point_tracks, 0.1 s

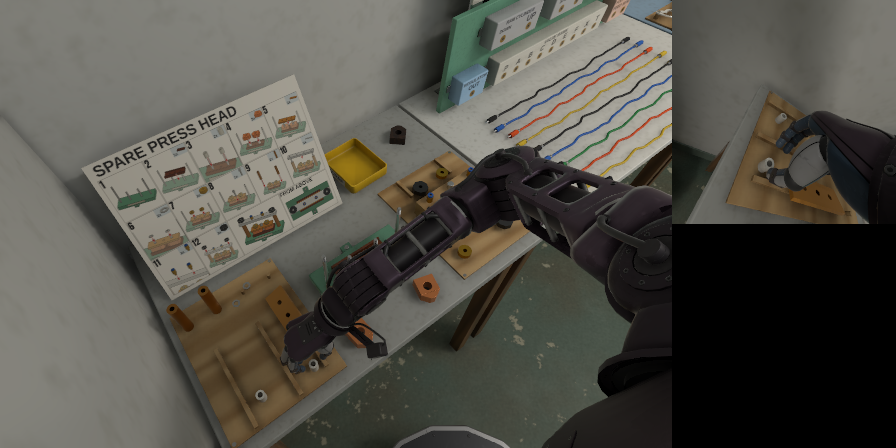R -42 230 689, 6 58 81, -94 31 -16, 28, tips 13 19 104, 20 59 105, 6 60 105, -8 34 56, -18 33 50. Base. Camera 741, -6 -58 -81
0: (301.7, 333.3, 0.592)
1: (323.7, 353.5, 0.693)
2: (297.0, 363.8, 0.686)
3: (0.013, 0.019, 0.104)
4: (0.020, 0.059, 0.105)
5: (0.006, 0.060, 0.105)
6: (-0.008, 0.034, 0.056)
7: (-0.018, 0.033, 0.050)
base: (0.000, 0.000, 0.000)

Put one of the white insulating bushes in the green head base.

0: (302.3, 335.4, 0.597)
1: (324.0, 355.1, 0.699)
2: (297.5, 365.3, 0.691)
3: (0.013, 0.019, 0.105)
5: (0.005, 0.059, 0.105)
7: (-0.017, 0.033, 0.050)
